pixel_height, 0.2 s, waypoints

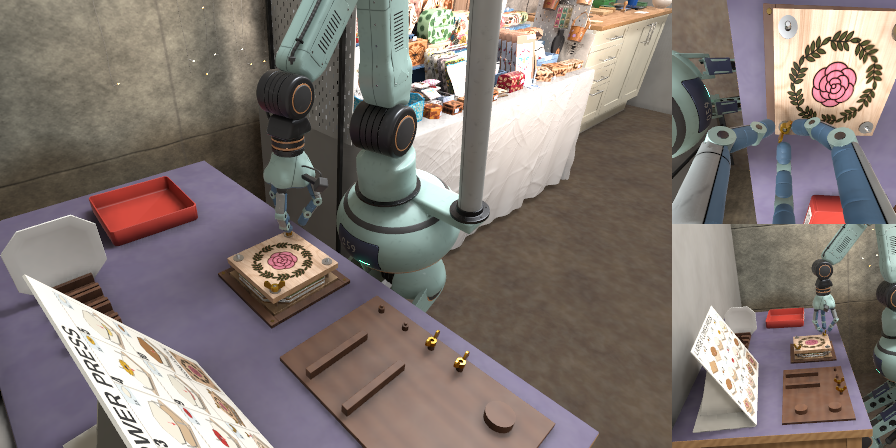R -82 472 739, 0 100 0, -97 0 -23, 24, tips 0 -20 146, 17 9 147, -17 10 146. Base. Camera 560, 1 54 84, 100 -1 0

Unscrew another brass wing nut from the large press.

R290219087500552500491t500502500i499500500m502499500 B499500500
